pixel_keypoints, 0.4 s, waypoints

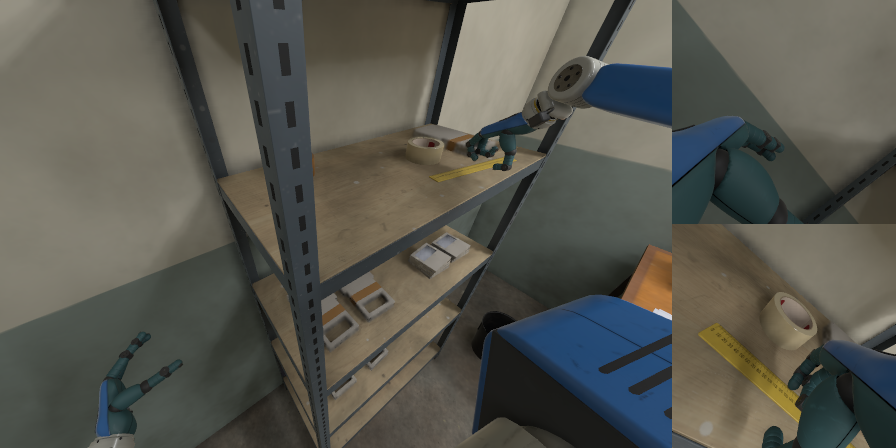R 378 -147 613, 0 80 61, -43 -55 72, 29, tips 16 17 107, 16 78 107, 6 44 74. L -374 268 504, 47 -63 62, 88 30 -36, 96, tips 15 12 123, 21 -106 124, 4 -106 125. Base. Head -23 37. Camera 1657, 0 -79 -61

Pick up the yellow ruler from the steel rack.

R659330577650406570635397566t500500500i500500500m500500500 L261783502340709502306669502 B500500500
